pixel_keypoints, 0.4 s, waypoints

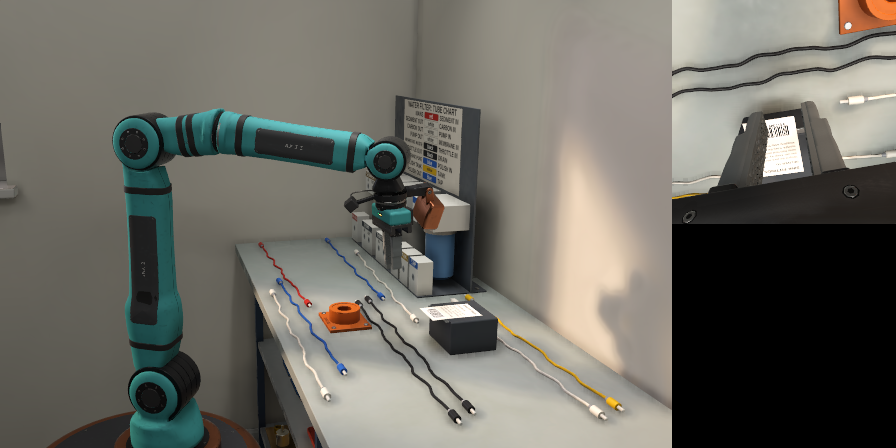R 123 80 1509, 6 97 25, -30 -22 93, 29. Camera 623, 0 -97 -24

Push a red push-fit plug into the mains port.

R511443587527517590520510588
